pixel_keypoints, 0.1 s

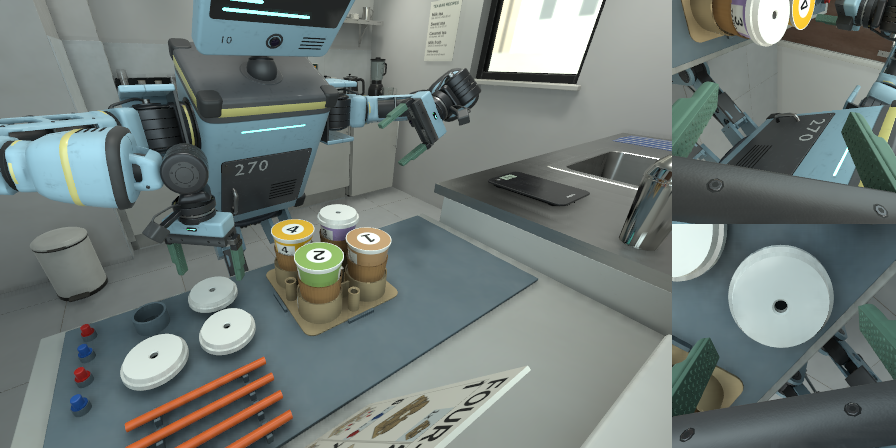R -247 91 592, 0 88 48, -99 -7 11, 110. L 139 -192 710, -77 63 -5, -53 -69 -49, 97. Base. Camera 446, 1 -88 -48

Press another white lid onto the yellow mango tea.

R362493501407578501343568502 L595332500547349503566406498 B500500500
